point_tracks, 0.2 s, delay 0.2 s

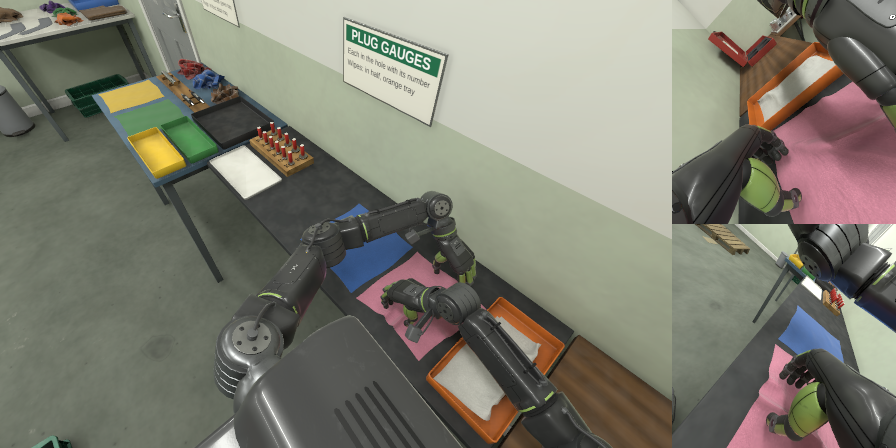R 157 227 810, -1 65 76, -64 -59 49, 50, tips 15 14 124, 21 79 126, 4 79 125, -12 80 122, -28 82 109. L 306 149 873, 2 66 75, -64 -57 52, 50, tips 15 -15 124, 21 -79 125, 4 -79 125, -13 -80 122, -28 -82 109. Base. Camera 794, -1 -66 -75
0: (404.4, 288.7, 0.719)
1: (406.7, 321.8, 0.793)
2: (386.4, 302.0, 0.828)
3: (0.015, 0.014, 0.124)
4: (0.021, 0.079, 0.126)
5: (0.004, 0.079, 0.125)
6: (-0.012, 0.080, 0.122)
7: (-0.028, 0.082, 0.109)
10: (457.7, 251.3, 0.783)
11: (435.8, 269.0, 0.891)
12: (456.5, 285.7, 0.855)
13: (0.015, -0.015, 0.124)
14: (0.021, -0.079, 0.125)
15: (0.004, -0.079, 0.125)
16: (-0.013, -0.080, 0.122)
17: (-0.028, -0.082, 0.109)
base: (0.000, 0.000, 0.000)

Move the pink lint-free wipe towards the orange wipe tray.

0: (403.9, 290.1, 0.725)
1: (406.1, 322.9, 0.799)
2: (386.1, 303.1, 0.833)
10: (456.7, 252.8, 0.788)
11: (434.9, 270.2, 0.896)
12: (455.6, 286.9, 0.860)
13: (0.015, -0.014, 0.124)
14: (0.021, -0.080, 0.125)
16: (-0.013, -0.079, 0.122)
